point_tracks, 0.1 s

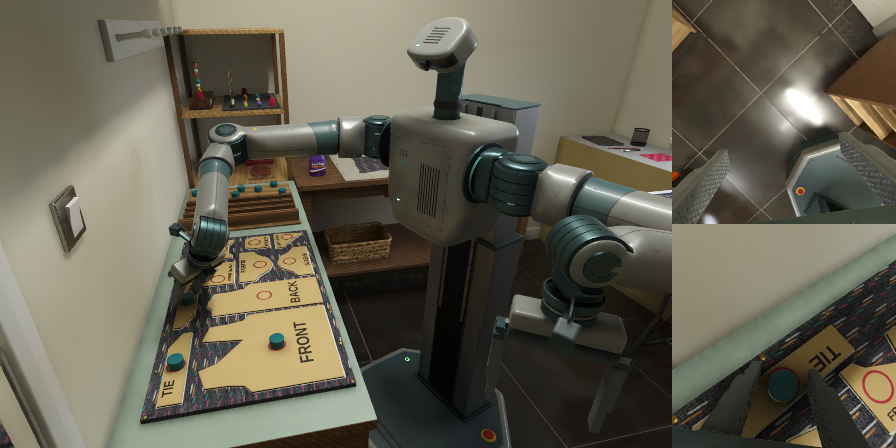R -398 187 1094, -45 63 64, 55 -37 75, 54. L 299 265 608, 1 90 44, -92 -17 36, 128. Base. Camera 679, -1 -90 -44
0: (194.6, 268.4, 1.017)
1: (172.4, 300.9, 1.066)
2: (195.3, 287.0, 1.121)
10: (557.7, 339.9, 0.555)
11: (486.2, 387.7, 0.635)
12: (596.9, 420.5, 0.581)
base: (0.000, 0.000, 0.000)

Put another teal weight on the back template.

0: (194.3, 265.5, 1.014)
1: (172.0, 298.3, 1.062)
2: (195.0, 284.4, 1.118)
10: (557.6, 339.9, 0.556)
11: (486.1, 387.7, 0.635)
12: (596.8, 420.5, 0.581)
